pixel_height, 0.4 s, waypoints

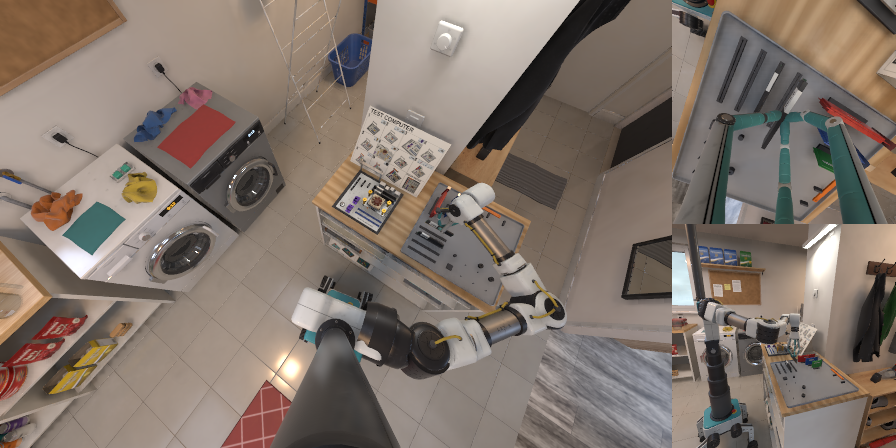R 476 966 361, 0 100 1, 55 -1 84, 1, tips 0 -10 198, 3 4 199, -4 4 198. Base. Camera 1066, -1 93 36, 100 1 0

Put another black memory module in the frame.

R442223130500500500530t500524490i472482484m526483486 B500500500
